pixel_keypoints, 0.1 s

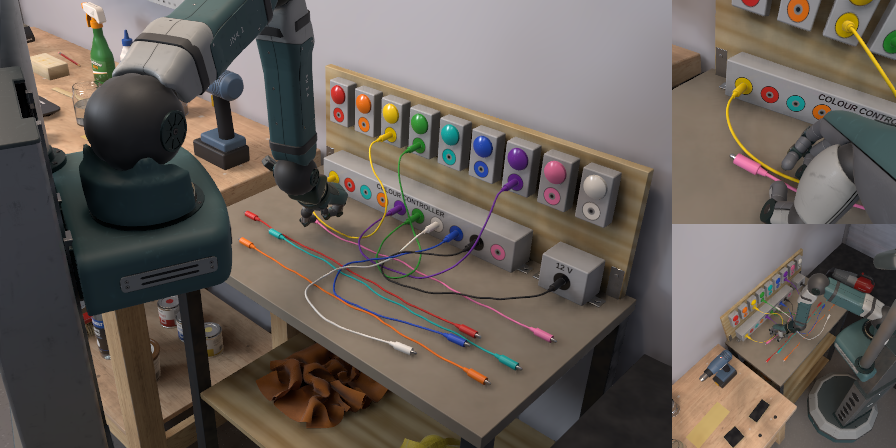R -35 -6 1537, -24 61 75, 81 -31 51, 8, tips 18 31 106, 18 63 108, 6 44 74. Base. Camera 1656, -1 -86 -51

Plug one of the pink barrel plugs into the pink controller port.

R496438501476499501487493501t500500500i500500500m500500500
